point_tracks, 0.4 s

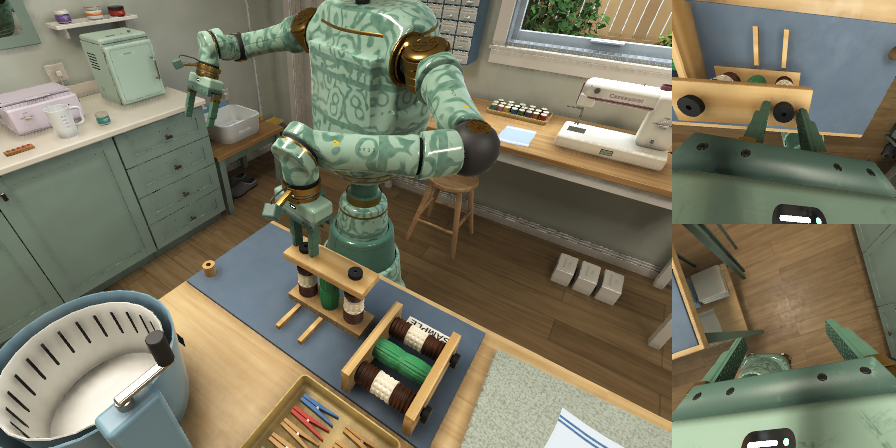R -410 -317 1100, -30 90 30, -73 -42 53, 110. L -61 42 736, 0 79 61, -71 -43 56, 37. Base. Camera 650, 0 -79 -62
0: (205.9, 76.0, 1.063)
1: (210.2, 123.2, 1.065)
2: (186.9, 111.5, 1.134)
10: (301.4, 193.6, 0.662)
11: (295.3, 237.4, 0.752)
12: (314.3, 250.7, 0.720)
base: (0.000, 0.000, 0.000)

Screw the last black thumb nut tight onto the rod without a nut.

0: (205.9, 76.0, 1.064)
1: (210.2, 123.2, 1.065)
2: (186.9, 111.5, 1.135)
10: (301.6, 193.4, 0.662)
11: (290.3, 244.9, 0.733)
12: (318.9, 242.8, 0.738)
